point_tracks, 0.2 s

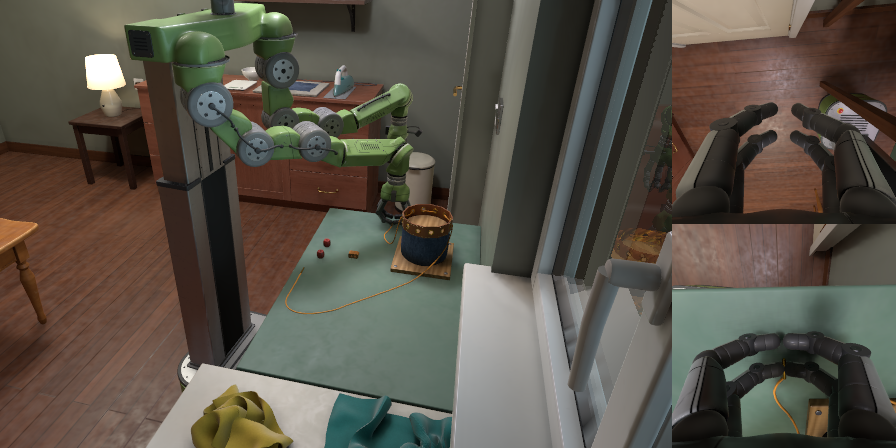R 193 -5 1702, -1 87 49, 97 13 -21, 2, tips 18 -11 129, 18 7 128, -18 7 131, -18 -8 131. L 234 -245 1960, 0 87 49, -35 46 -82, 14, tips 19 15 146, 18 -15 147, -18 -16 146, -18 16 147. Base. Camera 1638, 0 -87 -49
0: (394.7, 189.2, 1.644)
1: (389.1, 221.0, 1.705)
2: (395.5, 221.8, 1.700)
3: (0.018, -0.011, 0.129)
4: (0.018, 0.007, 0.128)
5: (-0.018, 0.007, 0.131)
6: (-0.018, -0.008, 0.131)
10: (397.3, 130.2, 1.902)
11: (394.3, 161.5, 1.946)
12: (396.5, 158.4, 1.974)
13: (0.019, 0.015, 0.146)
14: (0.018, -0.015, 0.147)
15: (-0.018, -0.016, 0.146)
16: (-0.018, 0.016, 0.147)
base: (0.000, 0.000, 0.000)

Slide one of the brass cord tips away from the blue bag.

0: (394.3, 191.7, 1.648)
1: (389.4, 223.4, 1.709)
2: (395.3, 224.1, 1.704)
3: (0.018, -0.003, 0.124)
4: (0.018, -0.004, 0.121)
5: (-0.018, -0.008, 0.121)
6: (-0.018, 0.007, 0.121)
10: (397.1, 129.8, 1.903)
11: (394.0, 161.1, 1.948)
12: (396.3, 157.9, 1.976)
13: (0.019, 0.015, 0.147)
